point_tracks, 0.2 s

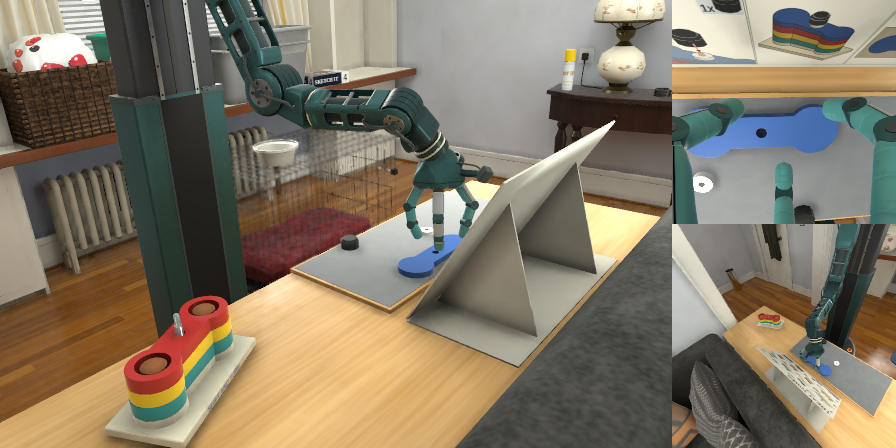R 194 20 1016, 7 97 25, -95 14 -28, 79, tips 0 -48 152, 41 24 152, -42 24 152. Base. Camera 490, -5 -92 -38
0: (437.9, 170.2, 0.986)
1: (462.7, 230.3, 1.030)
2: (414.8, 237.8, 1.002)
3: (0.000, -0.048, 0.152)
4: (0.041, 0.024, 0.152)
5: (-0.042, 0.024, 0.152)
base: (0.000, 0.000, 0.000)

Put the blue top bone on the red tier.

0: (442.3, 174.3, 0.995)
1: (464.3, 230.8, 1.052)
2: (417.0, 239.1, 1.026)
